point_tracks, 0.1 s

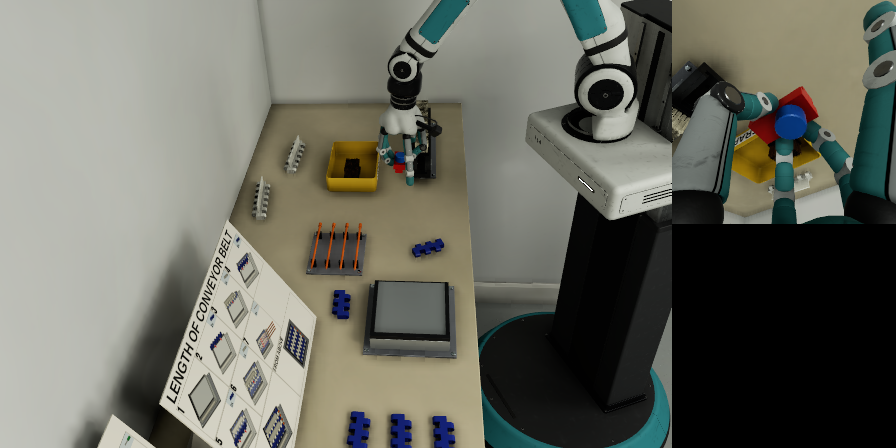R 152 -160 1667, -1 78 63, -99 -8 9, 25, tips 0 -22 146, 94 -30 143, 11 17 146, -11 17 146, -93 -30 144. Base. Camera 1056, -6 -78 -62
0: (401.1, 114.1, 1.592)
1: (407.1, 158.0, 1.665)
2: (388.4, 156.7, 1.669)
3: (0.000, -0.022, 0.146)
4: (0.094, -0.030, 0.143)
5: (0.011, 0.017, 0.146)
6: (-0.011, 0.017, 0.146)
7: (-0.093, -0.030, 0.144)
base: (0.000, 0.000, 0.000)

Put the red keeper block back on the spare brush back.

0: (416.2, 104.3, 1.625)
1: (415.7, 147.6, 1.701)
2: (403.3, 146.1, 1.702)
3: (0.000, -0.008, 0.138)
4: (0.090, -0.029, 0.145)
5: (0.007, 0.005, 0.140)
6: (-0.007, 0.005, 0.140)
